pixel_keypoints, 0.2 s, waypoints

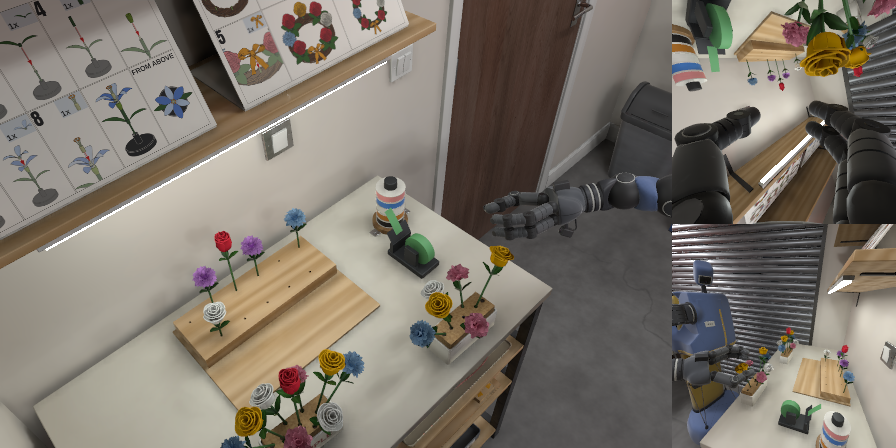R 351 -17 1226, -97 20 15, -5 44 -90, 62, tips 0 -43 177, 15 42 178, -15 42 178. Base. Camera 1156, -6 -69 -72

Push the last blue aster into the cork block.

R692454503635460513639485510t500500500i500500500m500500500 B500500500
